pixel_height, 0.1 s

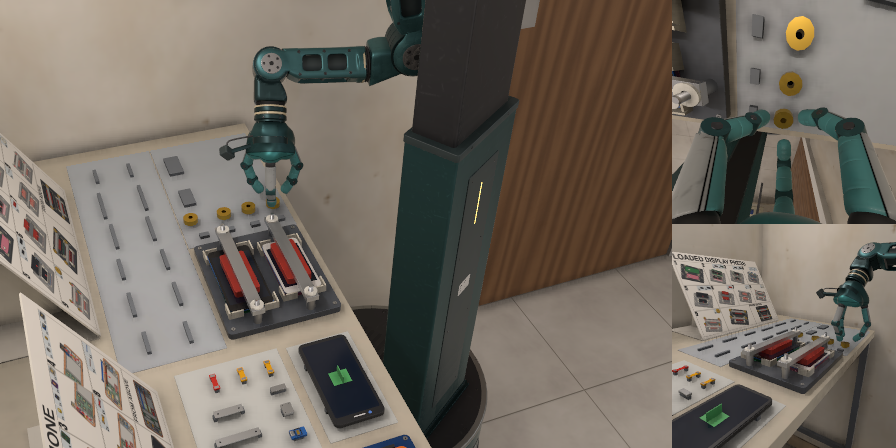R -94 991 1311, 0 100 0, -3 0 100, 39, tips 0 -28 153, 24 14 152, -24 14 152. Base. Camera 1030, 2 63 77, 100 -3 0

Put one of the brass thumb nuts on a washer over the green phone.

R271191036500500500501t500500500i500500500m500499500 B500500500
